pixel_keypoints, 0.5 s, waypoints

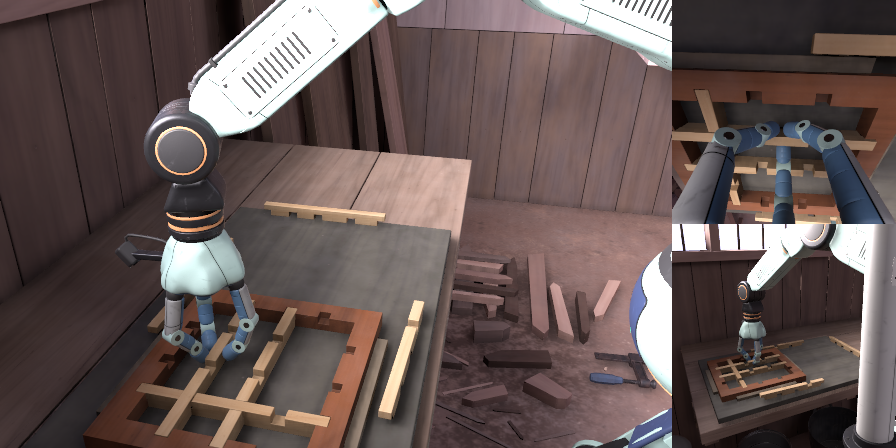R -146 144 742, 3 91 41, 68 -32 66, 13, tips 0 -15 146, 9 3 146, -18 10 147. Base. Camera 505, 0 -89 -45

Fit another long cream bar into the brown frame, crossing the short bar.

R365546502363692499390672503t500496501i505505500m501500499 B500500500
